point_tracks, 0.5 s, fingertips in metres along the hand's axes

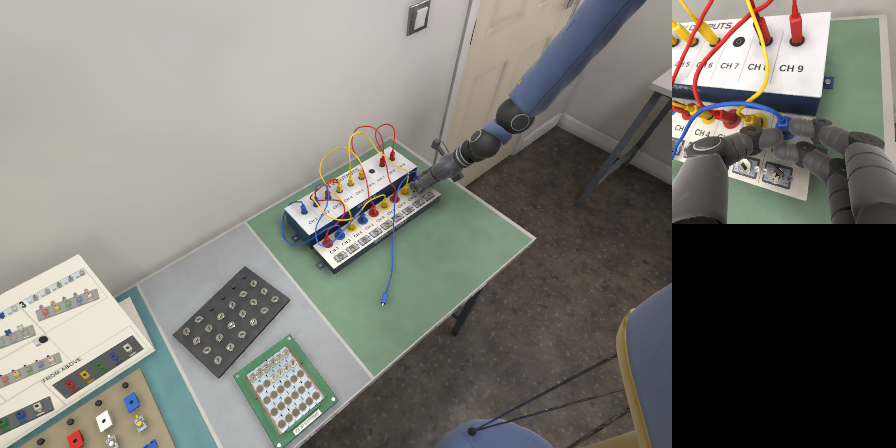R 260 -124 1192, -49 33 81, 68 -44 59, 0, tips 0 -13 161, 15 14 162, -15 -2 157. Base. Camera 921, -4 -61 -79
0: (444.5, 167.0, 1.095)
1: (415.3, 185.2, 1.186)
2: (418.7, 182.8, 1.198)
3 thumb: (0.000, -0.013, 0.161)
4 index: (0.015, 0.014, 0.162)
5 middle: (-0.015, -0.002, 0.157)
base: (0.000, 0.000, 0.000)

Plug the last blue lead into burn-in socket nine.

0: (437.5, 159.2, 1.087)
1: (411.5, 182.7, 1.177)
2: (420.2, 179.9, 1.196)
3 thumb: (0.000, -0.021, 0.159)
4 index: (0.015, 0.021, 0.161)
5 middle: (-0.015, 0.018, 0.160)
